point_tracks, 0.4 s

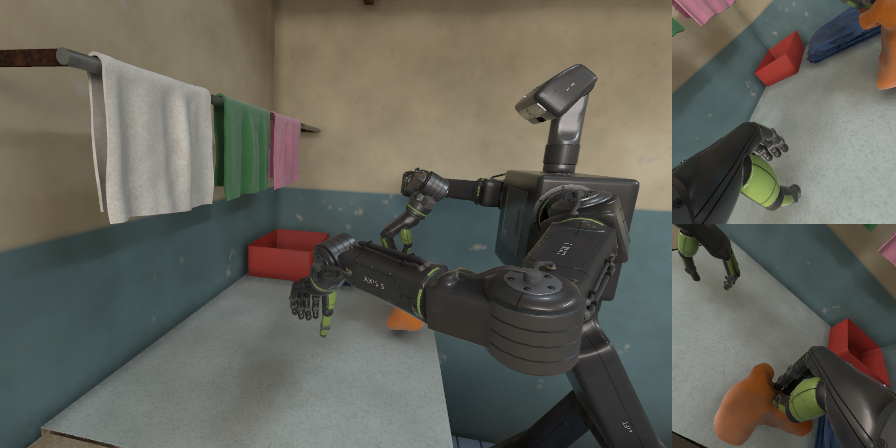R 167 103 915, 10 98 18, -97 6 22, 3, tips 15 34 125, 22 51 126, 4 51 127, -13 47 122, -28 49 110. L -38 209 715, -7 96 29, 39 29 -87, 49, tips 14 -15 125, 21 -79 125, 4 -79 125, -13 -80 121, -28 -82 109. Base. Camera 487, 4 -98 -21
0: (393.2, 217.4, 0.893)
1: (400.3, 260.3, 0.912)
2: (391.8, 260.5, 0.917)
3: (0.015, 0.034, 0.125)
4: (0.022, 0.051, 0.126)
5: (0.004, 0.051, 0.127)
6: (-0.013, 0.047, 0.122)
7: (-0.028, 0.049, 0.110)
10: (320.4, 269.4, 0.681)
11: (323.2, 329.8, 0.685)
12: (311.9, 312.1, 0.746)
13: (0.014, -0.015, 0.125)
14: (0.021, -0.079, 0.125)
15: (0.004, -0.079, 0.125)
16: (-0.013, -0.080, 0.121)
17: (-0.028, -0.082, 0.109)
base: (0.000, 0.000, 0.000)

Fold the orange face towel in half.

0: (377.3, 225.7, 0.907)
1: (385.4, 267.6, 0.925)
2: (378.2, 268.0, 0.930)
3: (0.020, 0.073, 0.105)
4: (0.019, 0.028, 0.114)
5: (0.005, 0.037, 0.119)
7: (-0.028, 0.049, 0.109)
10: (320.6, 269.5, 0.681)
11: (323.4, 330.0, 0.685)
12: (312.2, 312.3, 0.746)
13: (0.015, -0.015, 0.125)
15: (0.004, -0.080, 0.125)
17: (-0.027, -0.081, 0.109)
